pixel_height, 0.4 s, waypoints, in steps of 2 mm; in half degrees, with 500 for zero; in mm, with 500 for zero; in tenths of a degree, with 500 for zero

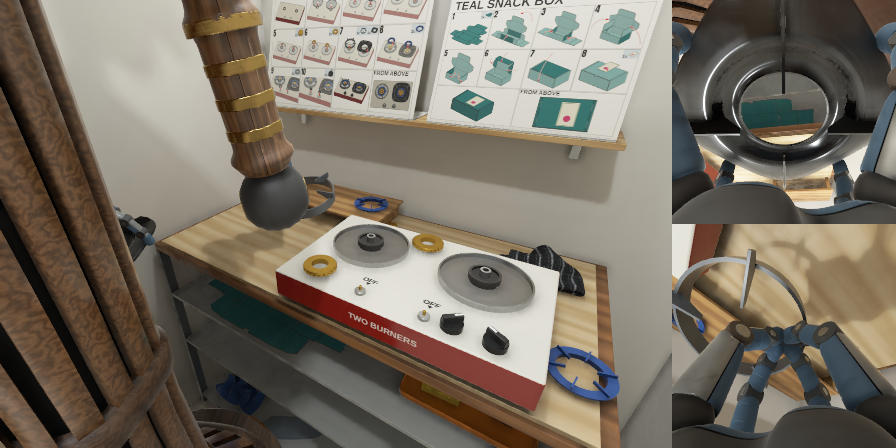R -164 391 942, 21 95 22, -79 4 61, 2, tips 0 -11 176, 10 -1 175, -1 11 176, -11 1 176. L -562 418 667, 12 98 13, -99 12 -5, 195, tips 0 126 167, 127 0 167, 0 -127 167, -127 0 167. Base. Camera 1362, -1 47 88, 100 1 0

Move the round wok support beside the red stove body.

R257197473495486499498t499533472i459507462m503455457r546493455 L096249473t494459511i434499513m500565513r563499512 B500500500
